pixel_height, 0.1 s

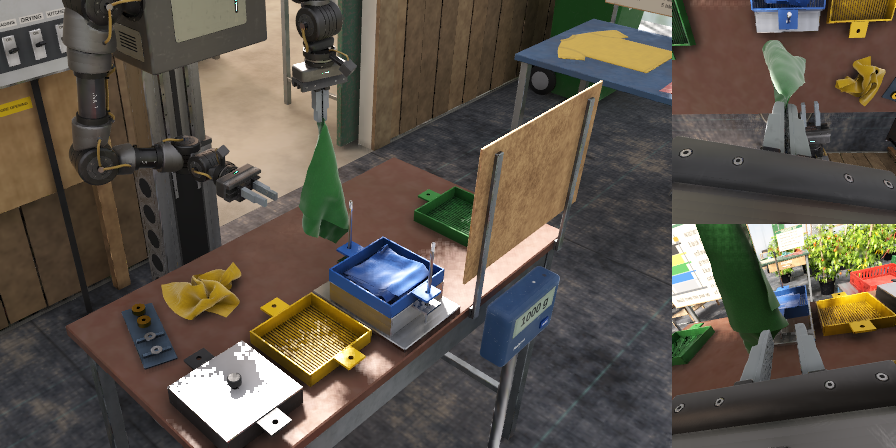R -157 884 1448, 78 9 -61, -62 0 -79, 27. L -29 655 1423, 1 100 0, -85 1 -52, 2. Base. Camera 1049, 0 55 83, 100 -1 0

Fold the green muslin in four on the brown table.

R273199166500512500496 L318116395500484500498 B500500500
